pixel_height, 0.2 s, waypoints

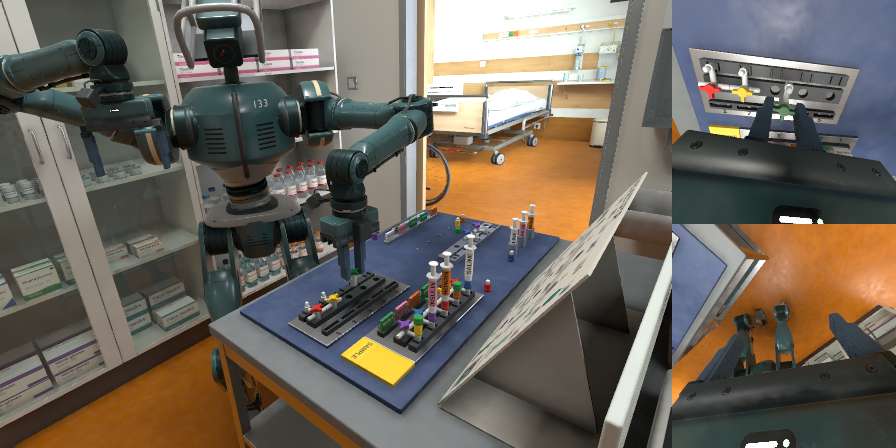R -405 153 755, 0 100 0, -97 0 -23, 110. L 7 378 696, 0 100 0, 77 0 63, 27. Base. Camera 465, -3 37 93, 100 7 0

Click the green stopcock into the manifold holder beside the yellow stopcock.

R132165312 L347275080500488500473 B500500500
